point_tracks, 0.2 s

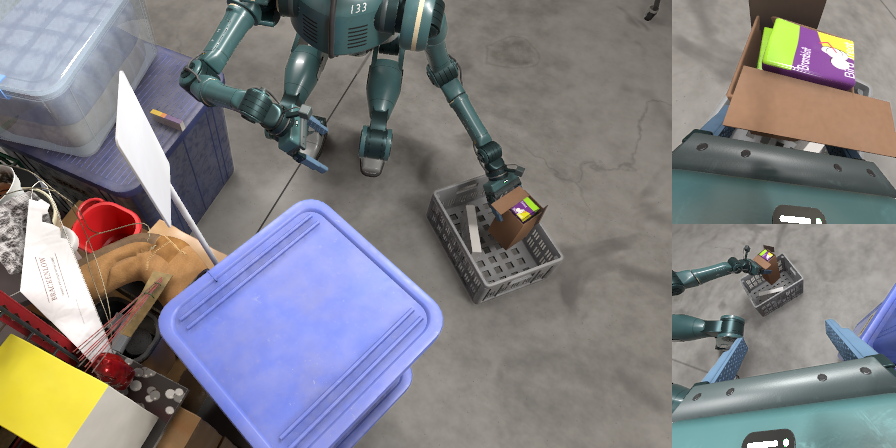R -34 -184 1281, 69 36 63, 0 86 -50, 110. L 577 -47 1727, 42 86 28, -82 49 -30, 98. Camera 1703, 1 -50 -87
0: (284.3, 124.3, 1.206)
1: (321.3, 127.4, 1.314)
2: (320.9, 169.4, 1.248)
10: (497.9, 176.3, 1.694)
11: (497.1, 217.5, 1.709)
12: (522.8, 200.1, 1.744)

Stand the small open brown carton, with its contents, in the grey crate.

0: (284.1, 124.1, 1.206)
1: (321.2, 127.3, 1.314)
2: (320.8, 169.2, 1.248)
10: (493.9, 183.8, 1.730)
11: (494.1, 223.7, 1.746)
12: (518.3, 207.0, 1.780)
